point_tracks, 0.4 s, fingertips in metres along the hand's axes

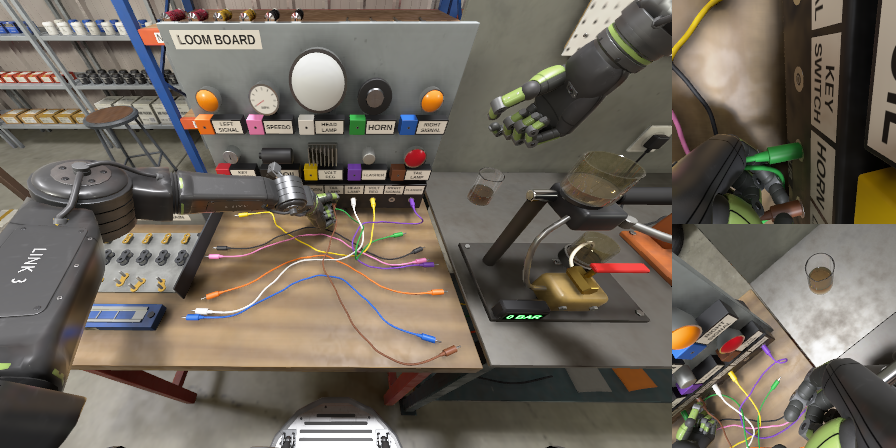R 235 -153 383, -81 33 48, 55 15 82, 11, tips 18 28 106, 17 65 107, 6 44 74, -10 40 66, -21 39 60. L 1 -60 706, 73 -29 62, 33 -64 -69, 1, tips 16 -36 106, 18 -57 109, 7 -46 62, -10 -43 56, -22 -42 51. Base. Head 0 47. Camera 526, 0 -68 -73
0: (585.8, 77.9, 0.326)
1: (485.2, 120.4, 0.371)
2: (486.1, 130.0, 0.396)
3 thumb: (0.018, 0.028, 0.106)
4 index: (0.017, 0.065, 0.107)
5 middle: (0.006, 0.044, 0.074)
6 ring: (-0.010, 0.040, 0.066)
7 little: (-0.021, 0.039, 0.060)
10: (301.3, 213.0, 0.632)
11: (336.5, 199.6, 0.699)
12: (334.1, 204.6, 0.713)
13 thumb: (0.016, -0.036, 0.106)
14 index: (0.018, -0.057, 0.109)
15 middle: (0.007, -0.046, 0.062)
16 ring: (-0.010, -0.043, 0.056)
17 little: (-0.022, -0.042, 0.051)
base: (0.000, 0.000, 0.000)
head: (0.000, 0.822)

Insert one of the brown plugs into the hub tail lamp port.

0: (585.1, 78.0, 0.326)
1: (484.8, 120.4, 0.371)
2: (485.8, 130.1, 0.397)
10: (301.0, 209.7, 0.638)
11: (335.8, 196.5, 0.706)
12: (333.5, 201.4, 0.720)
13 thumb: (0.020, -0.054, 0.095)
14 index: (0.022, -0.038, 0.096)
15 middle: (0.007, -0.045, 0.063)
16 ring: (-0.010, -0.042, 0.056)
head: (0.002, 0.821)
